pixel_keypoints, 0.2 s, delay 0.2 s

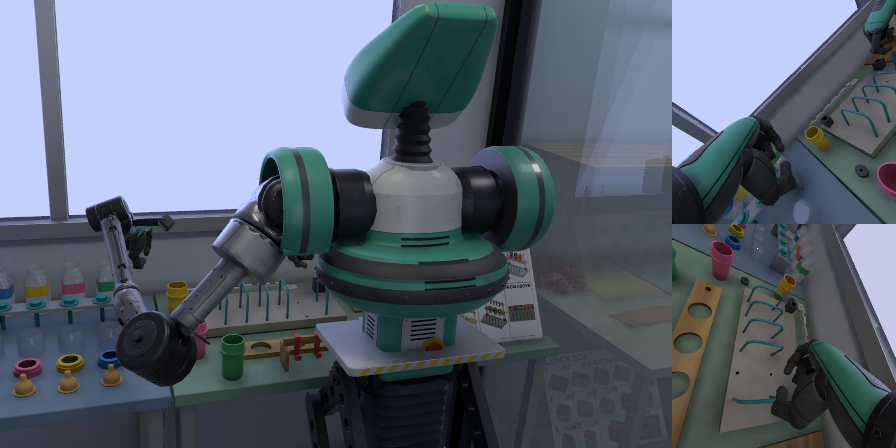R -59 111 1611, 10 95 30, -98 4 17, 9, tips 17 30 106, 18 65 108, 6 43 74, -10 40 66, -21 39 60. L -414 79 1398, -6 81 58, -2 58 -81, 6, tips 18 -32 106, 18 -63 108, 7 -43 74, -10 -40 66, -21 -39 60. Base. Camera 724, 6 -95 -31

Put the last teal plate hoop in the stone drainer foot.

R500491526511561516499558525t500500500i500500500m500500499r500500499l500500500 L302485500t500500500i500501500m500500500r500500500l500500500
